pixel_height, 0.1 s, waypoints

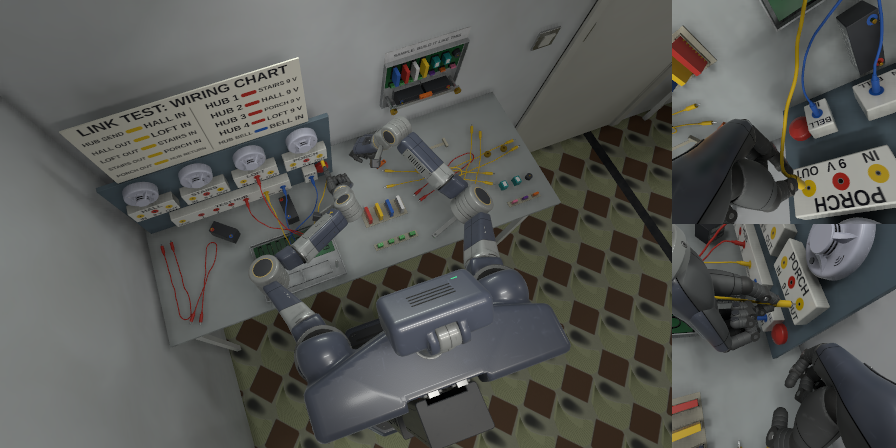R 69 1258 697, 16 98 -8, -89 18 43, 13, tips 17 27 106, 17 68 108, 6 43 74, -10 41 66, -21 39 59. L -67 1260 672, -42 6 90, -26 -96 -6, 0, tips 15 -38 125, 16 -54 126, 6 -45 64, -10 -42 57, -22 -41 52. Base. Camera 1474, -3 93 36, 100 3 0

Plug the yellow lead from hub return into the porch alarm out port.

R366163217500500500501t500500500i500501500m500500500r500500499l499500500 L325167214499500500501t501491497i501510496m500500500r501501500l500500500 B500500500
